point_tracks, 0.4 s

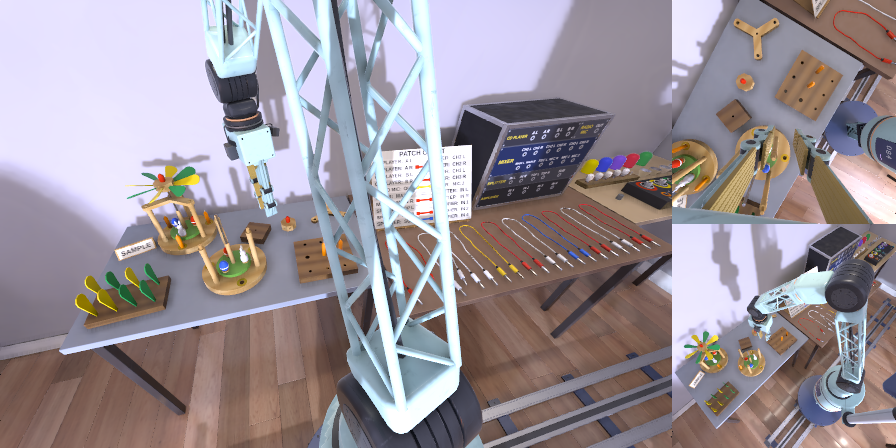R -209 -59 787, 5 76 65, 58 51 -63, 38. Base. Camera 722, 0 -77 -64
0: (256.1, 167.9, 0.709)
1: (262.0, 199.1, 0.806)
2: (270.0, 207.9, 0.769)
base: (0.000, 0.000, 0.000)

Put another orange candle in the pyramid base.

0: (296.1, 186.6, 0.761)
1: (295.3, 214.4, 0.855)
2: (306.0, 222.6, 0.821)
